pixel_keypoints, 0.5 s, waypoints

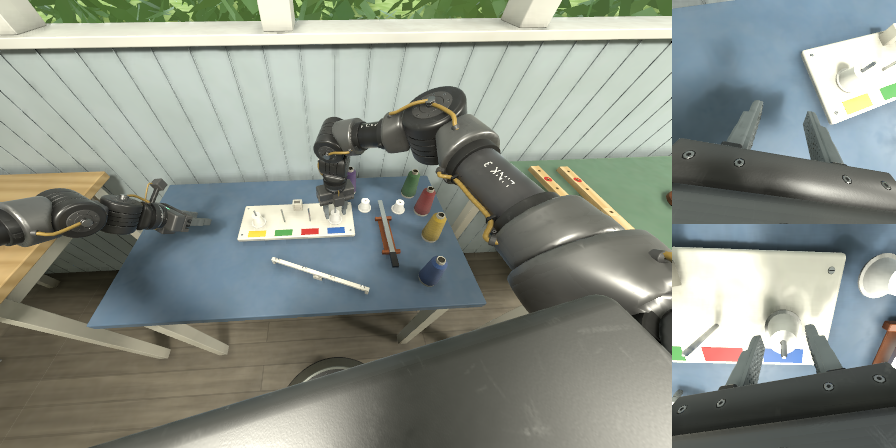R -2 -39 773, 0 62 79, 95 -25 19, 50. L -430 -18 706, 30 2 95, 89 36 -29, 50. Base. Head -14 52. Camera 638, 0 -62 -79

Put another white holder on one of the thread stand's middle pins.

R502427443492470459512464454 L324487500372496500356485500 B500500500
